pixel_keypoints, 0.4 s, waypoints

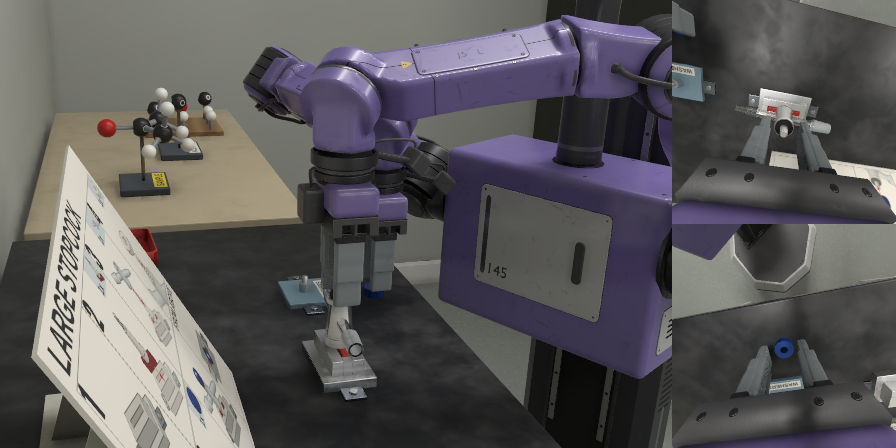R 53 69 1086, -3 95 32, 28 31 -91, 38. L 5 67 866, -3 95 32, 28 32 -91, 38. Base. Camera 444, 3 -95 -32

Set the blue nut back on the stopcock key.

R541462504530576504543599504 L507432500 B500500500
